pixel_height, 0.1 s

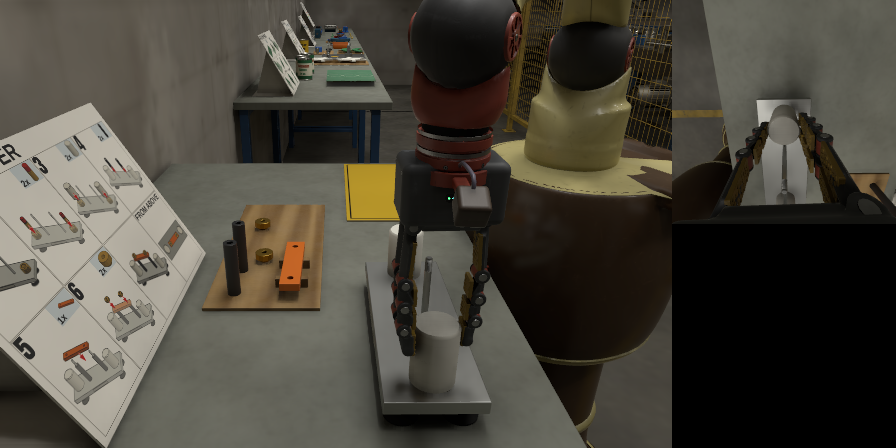R 102 303 427, 1 100 2, -100 1 -3, 47. Camera 410, 0 41 91, 100 0 0

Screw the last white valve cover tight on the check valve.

R435326108500545500514
